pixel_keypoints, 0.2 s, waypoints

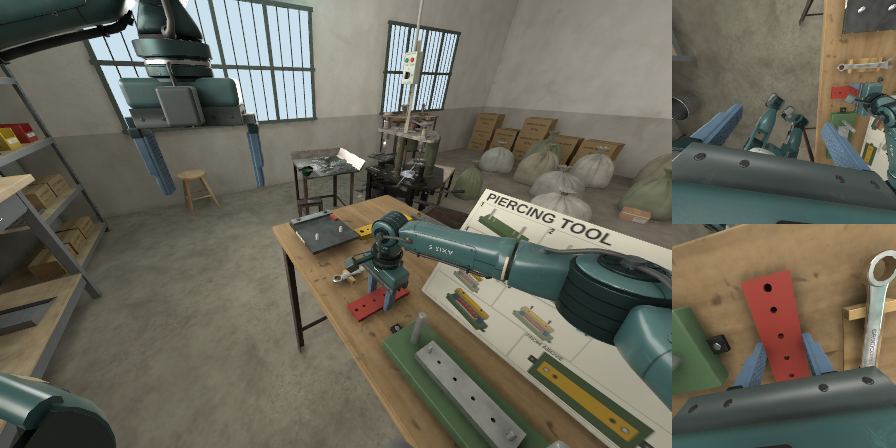R 112 187 573, 0 85 53, -51 -45 73, 50. L -171 -61 316, 0 85 53, 97 -13 20, 110. Base. Camera 475, 0 -85 -53

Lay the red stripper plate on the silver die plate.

R552532429554604441537580434 L349283502426428502327439501 B500500500
